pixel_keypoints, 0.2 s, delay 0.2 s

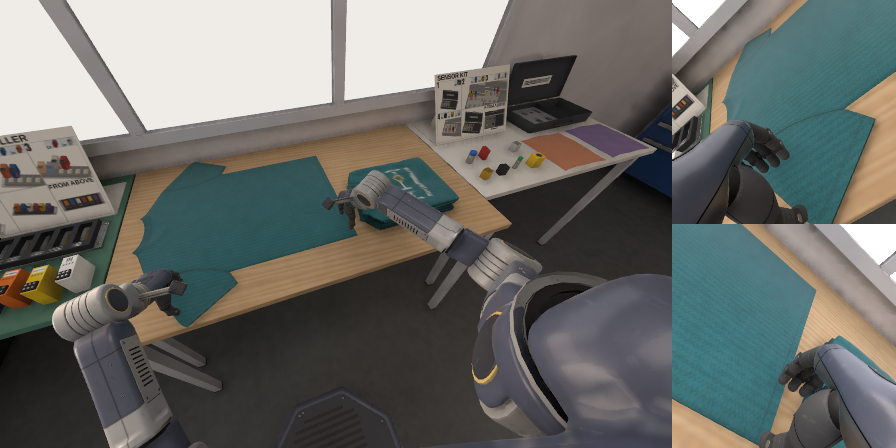R 35 -20 791, 0 66 75, -32 -71 62, 55, tips 15 11 125, 21 81 126, 4 81 125, -12 81 122, -28 82 109. L -397 187 613, 0 65 76, 32 72 -62, 53, tips 15 -14 124, 21 -82 126, 4 -81 125, -12 -81 122, -28 -82 109. Base. Camera 1455, 0 -65 -76

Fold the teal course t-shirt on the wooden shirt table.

R511447503513500508506478499t500505500i500497500m500498500r500499500l500500500 L314576500340630503342595496t500499500i500503500m500502500r500501500l500500500 B500500500
